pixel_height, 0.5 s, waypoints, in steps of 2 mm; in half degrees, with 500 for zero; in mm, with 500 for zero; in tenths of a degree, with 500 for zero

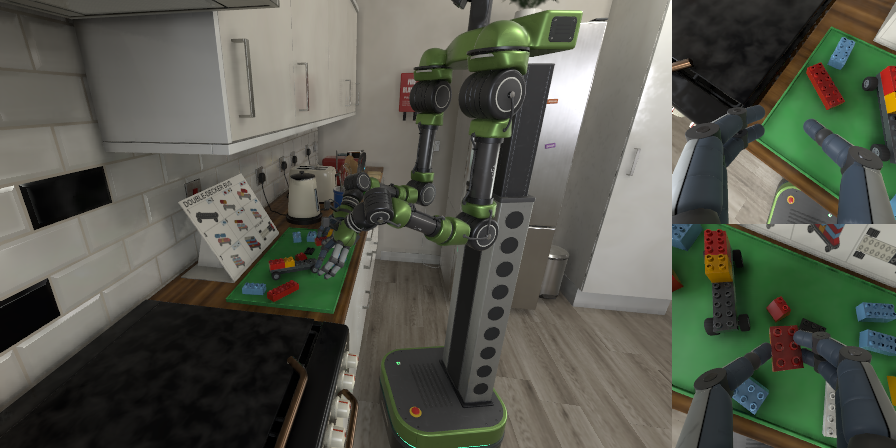R -47 466 1084, -62 78 -2, -24 -16 96, 23, tips 0 -20 144, 12 19 146, -12 22 147. L -40 437 811, -56 78 -27, -32 9 94, 42, tips 0 31 145, 12 -29 147, -12 -29 147. Base. Camera 1460, 0 35 94, 100 0 0

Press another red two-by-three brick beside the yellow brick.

R304252492501492503486t500526488i500479491m500472488 L321267512500500500501t500500500i500500500m500500500 B500500500
